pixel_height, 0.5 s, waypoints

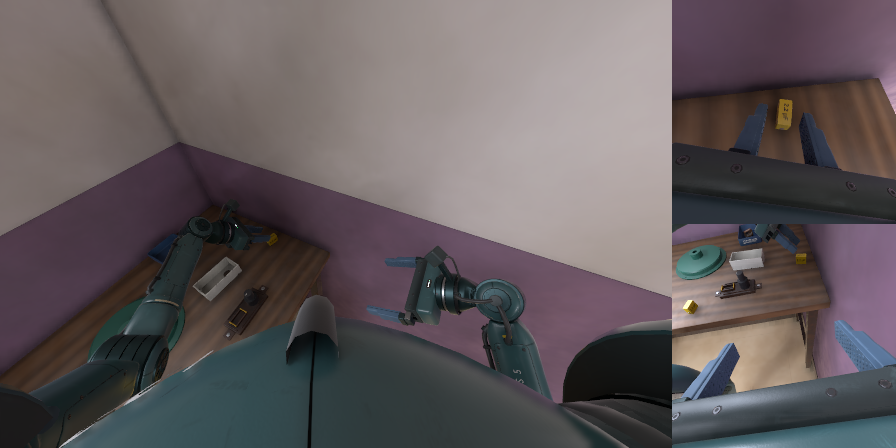R 103 454 227, -74 55 39, 43 -6 90, 110. L -245 579 472, 53 68 51, 69 1 -73, 38. Base. Camera 639, 0 75 67, 100 0 0

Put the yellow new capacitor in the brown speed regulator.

L270235031500492500496 B500500500
